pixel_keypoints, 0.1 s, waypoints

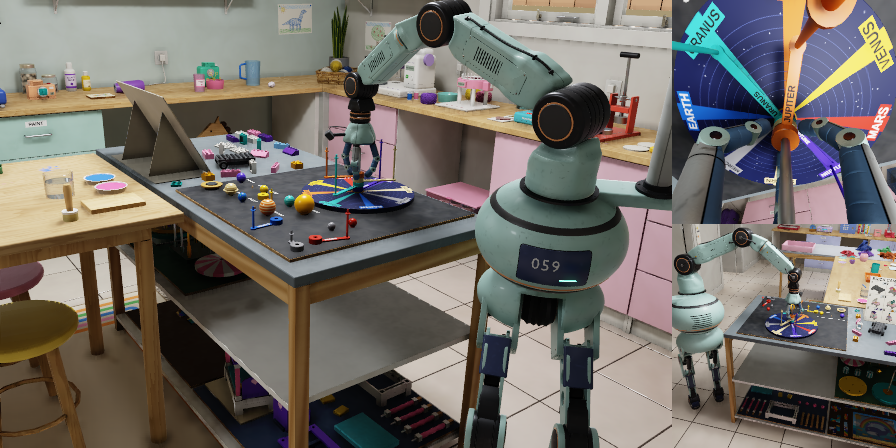R 65 -148 1875, -2 94 33, 24 -32 92, 37, tips 0 -26 146, 22 14 146, -24 13 147. Base. Camera 1331, 2 -94 -34

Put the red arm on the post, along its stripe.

R523362500519427498523419502t500498500i503501500m498502500 B500500500
